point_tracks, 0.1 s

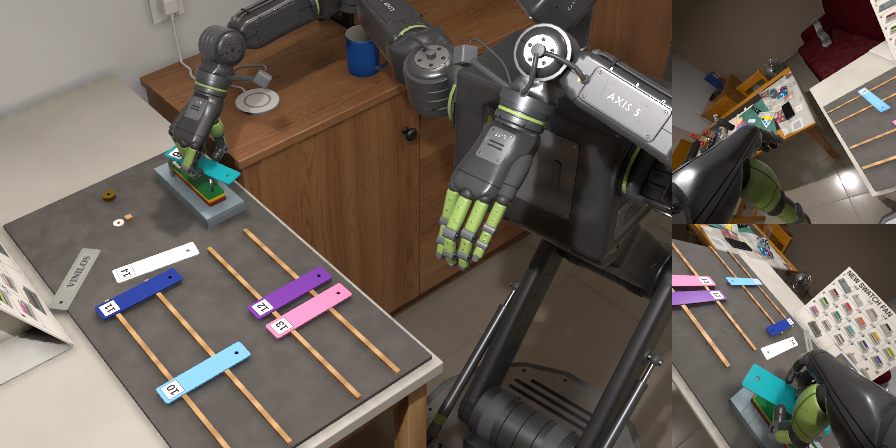R -231 -98 1675, 6 75 66, -56 58 -60, 19, tips 17 23 107, 17 69 108, 6 45 63, -10 42 56, -22 42 51. L 171 3 1136, 6 75 65, 67 -51 53, 96, tips 15 12 123, 21 -106 124, 4 -106 125, -13 -107 122, -28 -104 102. Base. Camera 1945, -6 -75 -65
0: (195.7, 113.5, 1.595)
1: (213.6, 162.6, 1.686)
2: (199.6, 174.4, 1.663)
3: (0.017, 0.023, 0.107)
4: (0.017, 0.069, 0.108)
5: (0.006, 0.045, 0.063)
6: (-0.010, 0.042, 0.056)
7: (-0.022, 0.042, 0.051)
10: (478.6, 146.2, 1.058)
11: (502.0, 201.7, 1.167)
12: (445.6, 250.6, 1.105)
13: (0.015, 0.012, 0.123)
14: (0.021, -0.106, 0.124)
15: (0.004, -0.106, 0.125)
16: (-0.013, -0.107, 0.122)
17: (-0.028, -0.104, 0.102)
base: (0.000, 0.000, 0.000)

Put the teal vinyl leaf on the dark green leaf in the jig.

0: (191.1, 108.2, 1.608)
1: (206.6, 159.8, 1.694)
2: (196.7, 166.1, 1.682)
3: (0.017, 0.027, 0.105)
4: (0.018, 0.062, 0.106)
5: (0.006, 0.044, 0.063)
7: (-0.021, 0.041, 0.051)
10: (478.4, 145.9, 1.058)
11: (501.8, 201.6, 1.167)
12: (445.4, 250.5, 1.105)
